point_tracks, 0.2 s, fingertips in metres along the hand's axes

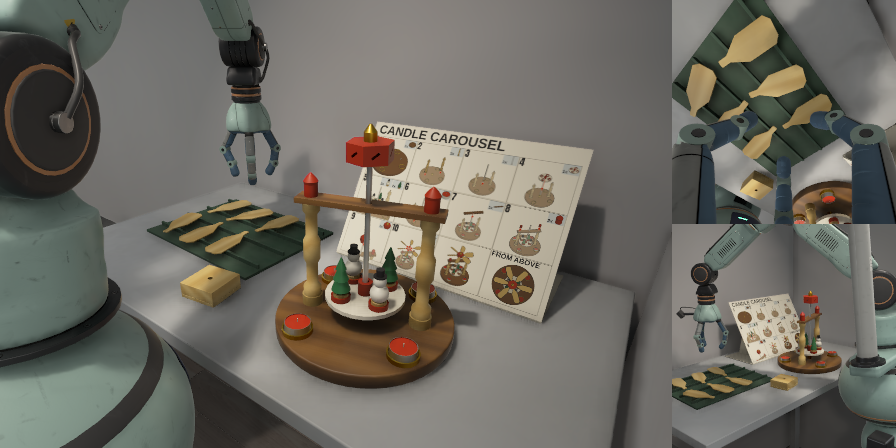R -181 -112 917, 0 92 40, 94 14 -30, 66, tips 0 -41 147, 36 21 146, -36 20 147. Base. Camera 399, 1 -92 -40
0: (247.1, 115.0, 0.869)
1: (234.1, 169.4, 0.930)
2: (269.3, 173.3, 0.904)
3 thumb: (0.000, -0.041, 0.147)
4 index: (0.036, 0.021, 0.146)
5 middle: (-0.036, 0.020, 0.147)
base: (0.000, 0.000, 0.000)

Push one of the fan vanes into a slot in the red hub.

0: (240.3, 122.9, 0.922)
1: (228.3, 173.7, 0.984)
2: (261.6, 177.7, 0.958)
3 thumb: (0.000, -0.041, 0.146)
5 middle: (-0.036, 0.020, 0.146)
